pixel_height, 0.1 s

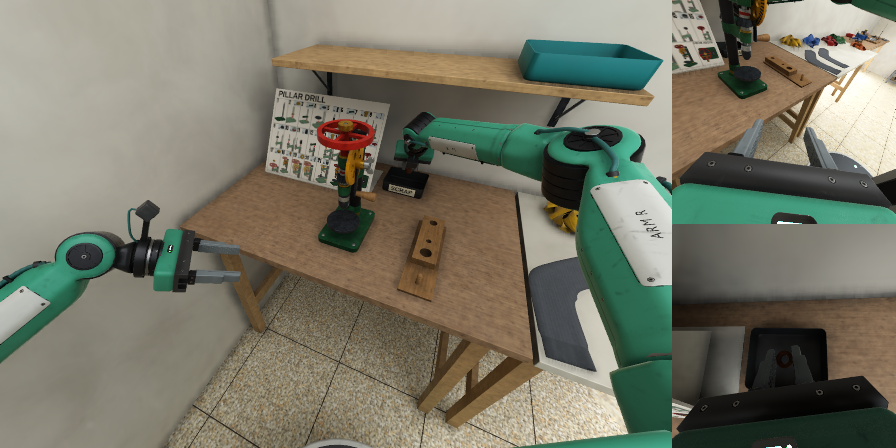R 249 448 783, 13 82 56, 97 1 -24, 23. L -202 399 326, 87 42 26, 28 -1 -96, 60. Head -5 42. Camera 533, 0 67 74, 100 0 0

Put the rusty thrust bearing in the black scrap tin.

R408166080500500500478 L232261134
